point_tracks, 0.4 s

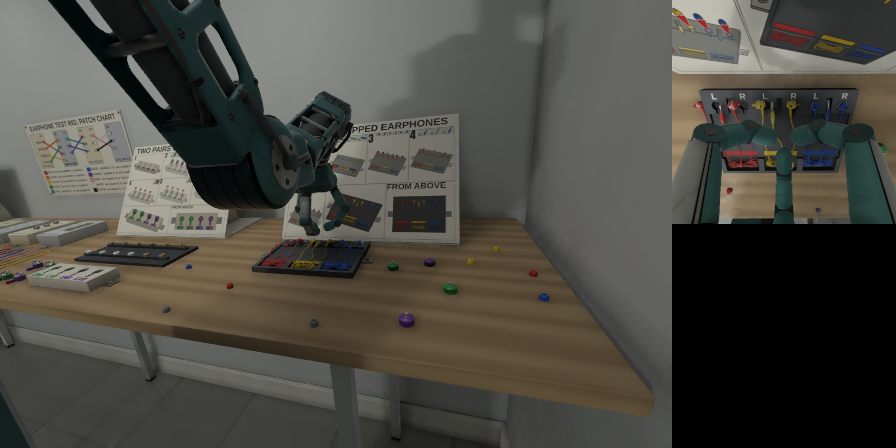R -36 18 647, 10 95 30, 66 16 -73, 19, tips 0 -18 136, 16 9 136, -15 9 137. Base. Camera 255, -10 -95 -30
0: (311.6, 176.0, 0.611)
1: (313.0, 229.7, 0.662)
2: (324.1, 233.0, 0.633)
3: (0.000, -0.018, 0.136)
4: (0.016, 0.009, 0.136)
5: (-0.015, 0.009, 0.137)
base: (0.000, 0.000, 0.000)

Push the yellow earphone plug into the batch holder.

0: (311.0, 178.2, 0.616)
1: (311.6, 231.6, 0.665)
2: (324.2, 234.4, 0.640)
4: (0.015, 0.009, 0.136)
5: (-0.014, 0.008, 0.137)
